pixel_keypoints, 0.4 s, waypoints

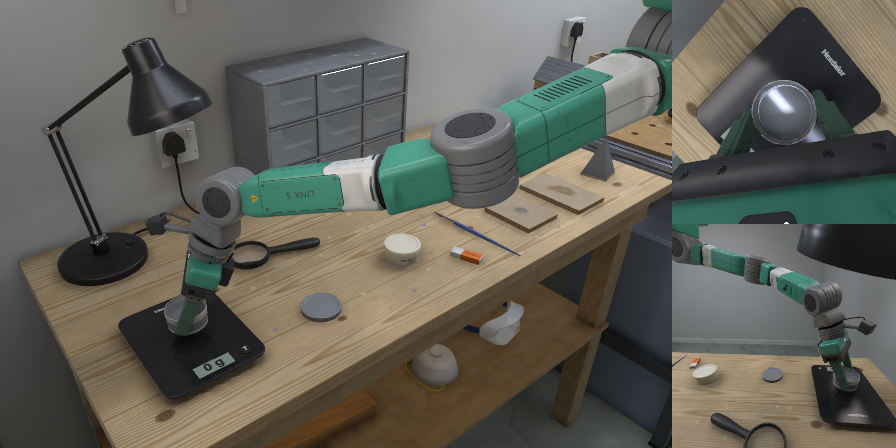R -241 141 940, -40 81 43, -13 -51 85, 65. Camera 664, -1 -86 -52

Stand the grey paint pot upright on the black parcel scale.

R370543503345655507349610498
